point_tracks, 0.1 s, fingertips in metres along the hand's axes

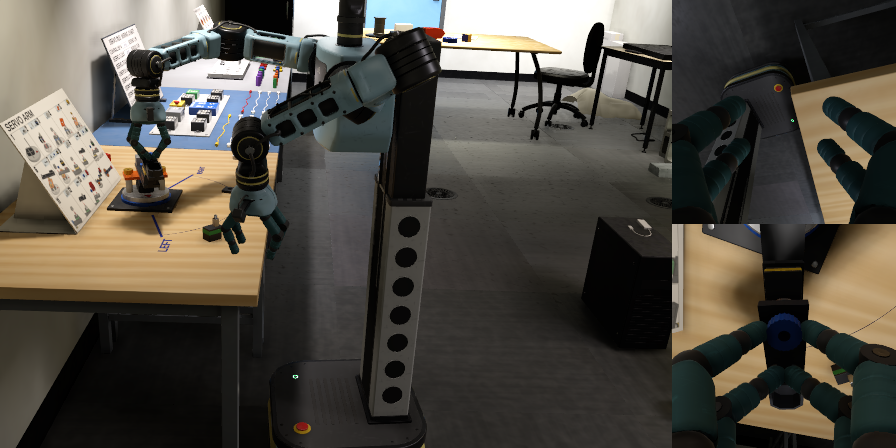R -463 -173 1718, -3 95 30, 93 -8 35, 20, tips 18 -18 131, 19 18 131, -19 7 127, -19 -6 127. L -154 40 1325, -2 85 53, -97 -13 18, 54, tips 19 35 131, 19 -35 131, -19 -35 131, -19 35 131. Base. Camera 674, 6 -93 -37
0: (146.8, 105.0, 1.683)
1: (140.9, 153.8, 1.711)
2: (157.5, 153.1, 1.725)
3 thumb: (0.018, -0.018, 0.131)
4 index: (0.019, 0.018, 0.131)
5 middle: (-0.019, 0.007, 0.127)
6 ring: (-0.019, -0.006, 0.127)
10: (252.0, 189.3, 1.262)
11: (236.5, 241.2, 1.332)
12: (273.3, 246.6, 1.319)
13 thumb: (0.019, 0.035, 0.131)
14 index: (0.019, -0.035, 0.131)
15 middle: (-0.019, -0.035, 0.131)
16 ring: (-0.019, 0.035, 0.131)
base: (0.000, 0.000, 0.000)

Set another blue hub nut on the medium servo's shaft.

0: (145.2, 105.1, 1.684)
1: (140.6, 152.7, 1.722)
2: (149.6, 154.1, 1.716)
3 thumb: (0.019, -0.007, 0.127)
4 index: (0.019, 0.001, 0.125)
5 middle: (-0.019, 0.003, 0.125)
6 ring: (-0.019, -0.002, 0.126)
10: (252.0, 189.2, 1.262)
11: (236.4, 241.1, 1.332)
12: (273.3, 246.5, 1.319)
14 index: (0.019, -0.035, 0.132)
15 middle: (-0.019, -0.035, 0.132)
16 ring: (-0.019, 0.035, 0.132)
